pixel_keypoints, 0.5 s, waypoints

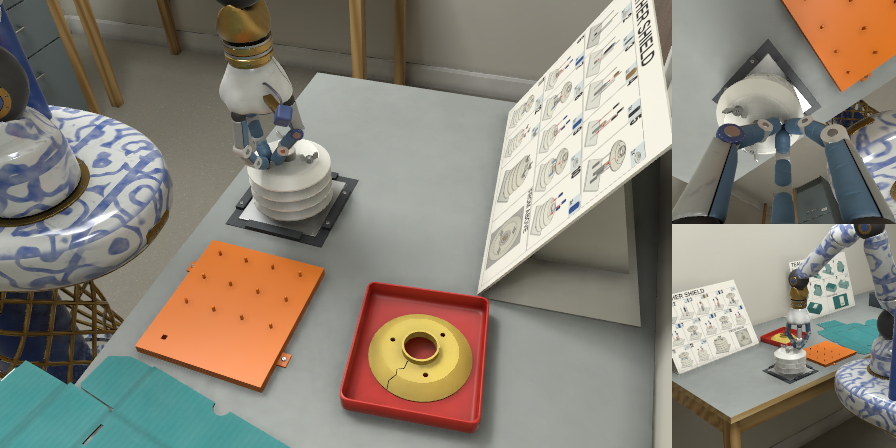R -95 -94 844, 6 73 69, -100 1 7, 5, tips 0 -12 146, 9 5 145, -8 3 144. Base. Camera 614, -6 -72 -69

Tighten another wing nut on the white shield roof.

R416271490442379503417398480t500494501i507504502m492506502 B500500500
